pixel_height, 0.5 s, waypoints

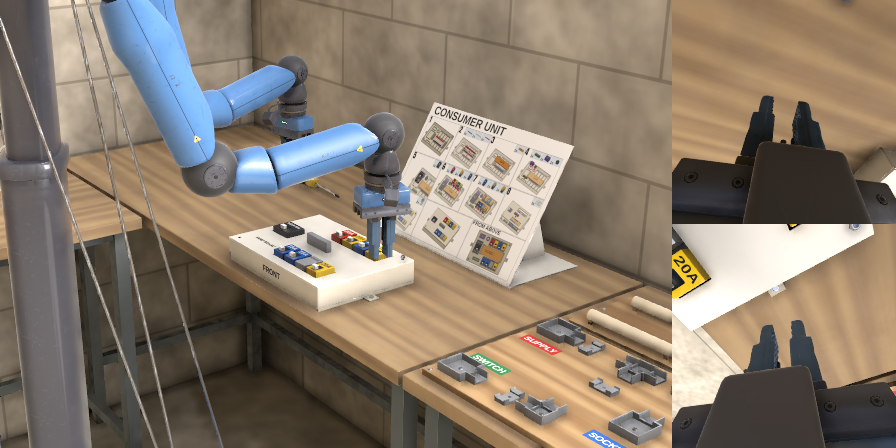R 84 742 1846, -1 100 -1, 95 1 33, 16. L -99 754 2409, 0 100 -1, 70 -1 -72, 22. Base. Camera 850, 0 35 94, 100 0 0

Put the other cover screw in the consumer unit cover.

R398240097501390499500 L266147096501468500500 B500500500
